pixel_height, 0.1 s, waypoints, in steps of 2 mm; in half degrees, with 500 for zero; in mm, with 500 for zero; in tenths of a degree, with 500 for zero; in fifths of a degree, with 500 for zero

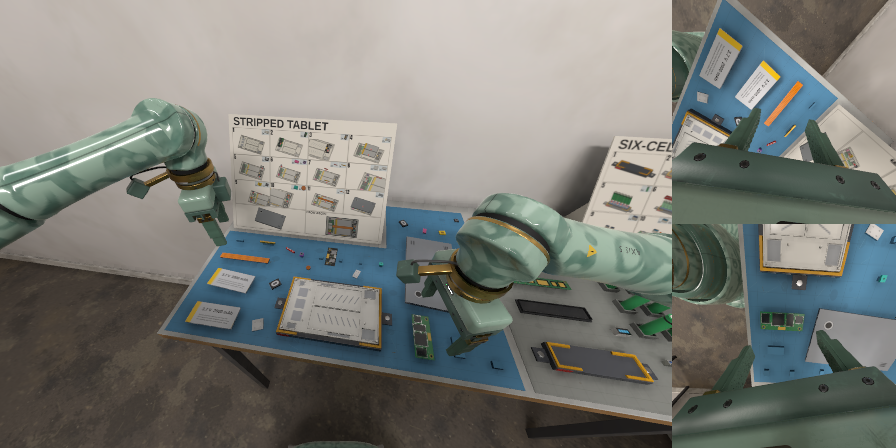R 178 382 156, 1 100 0, -14 0 99, 87. L -248 349 336, 0 100 -1, -27 1 96, 63. Base. Head 0 45. Camera 1289, 0 71 71, 100 0 0

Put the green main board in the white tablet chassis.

R427328433500528500500 L228228460501537500500 B500500500 E499500
